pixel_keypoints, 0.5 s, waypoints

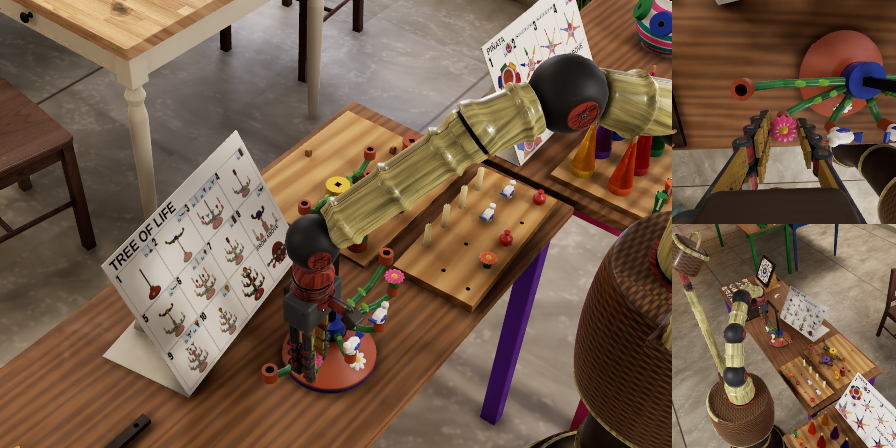R -40 224 1553, -2 71 70, 59 -55 58, 33. Base. Camera 1387, 4 -72 -69

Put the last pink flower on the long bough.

R476632503463721500488683506 B500500500
